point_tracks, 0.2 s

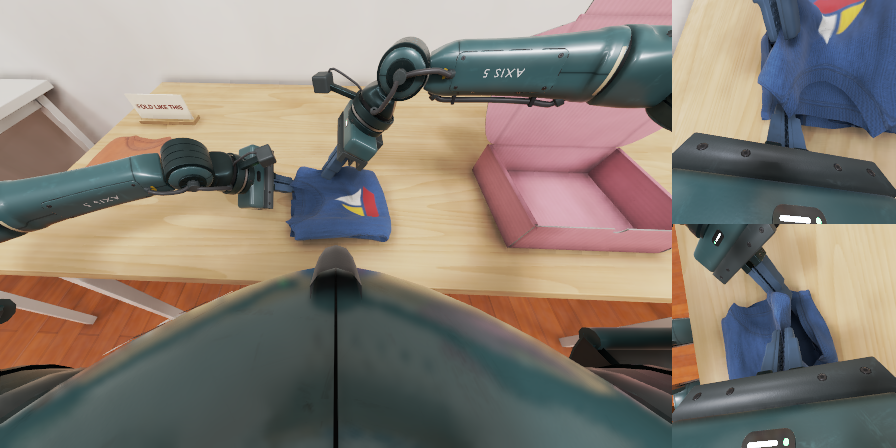R -15 -106 446, -50 46 73, 2 -84 54, 4. L -91 -83 497, 61 2 79, -1 100 -2, 2. Base. Head 0 55. Camera 1167, 0 -57 -82
0: (363.2, 121.9, 0.358)
1: (327.3, 174.2, 0.439)
2: (327.7, 165.5, 0.452)
10: (243.3, 175.8, 0.402)
11: (293.8, 190.7, 0.497)
12: (293.9, 180.9, 0.497)
base: (0.000, 0.000, 0.000)
head: (-0.001, 0.959)

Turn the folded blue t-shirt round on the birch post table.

0: (364.1, 121.1, 0.354)
1: (327.9, 173.4, 0.437)
2: (328.2, 165.8, 0.448)
10: (241.8, 178.5, 0.397)
11: (293.1, 192.3, 0.492)
12: (293.2, 183.2, 0.492)
